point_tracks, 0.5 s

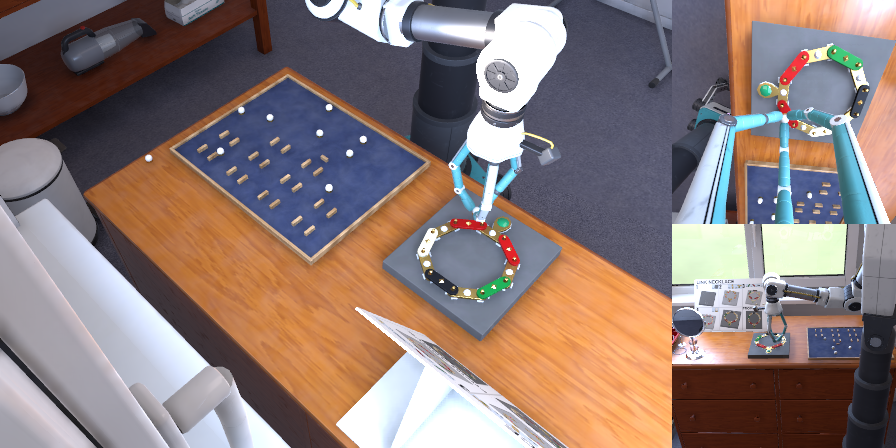R 234 -26 1002, 2 62 78, -92 31 -22, 8, tips 0 -9 199, 10 6 199, -9 6 199. Base. Camera 837, -3 -63 -78
0: (490.0, 155.7, 0.908)
1: (484.4, 204.7, 1.005)
2: (469.5, 209.9, 0.999)
3: (0.000, -0.009, 0.199)
4: (0.010, 0.006, 0.199)
5: (-0.009, 0.006, 0.199)
base: (0.000, 0.000, 0.000)

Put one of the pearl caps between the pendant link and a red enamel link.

0: (493.8, 159.6, 0.913)
1: (486.2, 209.0, 1.009)
2: (475.7, 212.7, 1.004)
3: (0.000, 0.000, 0.196)
4: (-0.004, -0.001, 0.193)
5: (0.005, -0.003, 0.193)
